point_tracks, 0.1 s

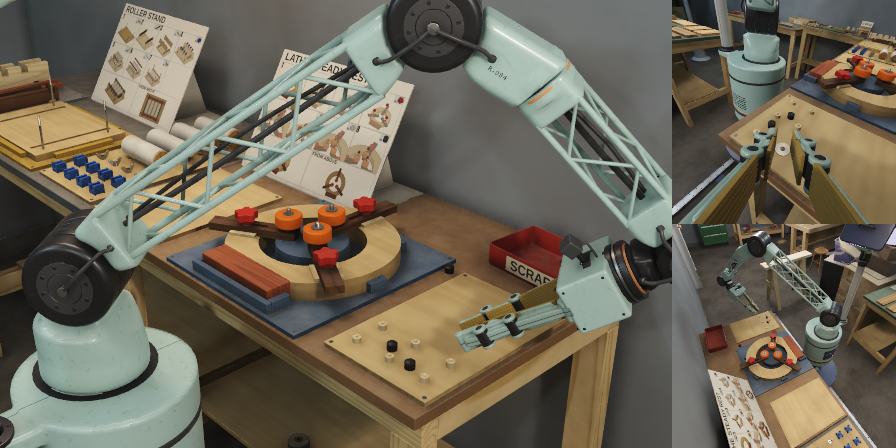R 215 166 1421, -79 40 46, 30 -41 86, 24. Camera 827, -1 -90 -43
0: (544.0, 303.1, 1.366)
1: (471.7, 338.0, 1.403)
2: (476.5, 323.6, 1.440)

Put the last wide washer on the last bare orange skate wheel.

0: (544.4, 302.6, 1.365)
1: (471.9, 336.7, 1.403)
2: (476.4, 323.0, 1.439)
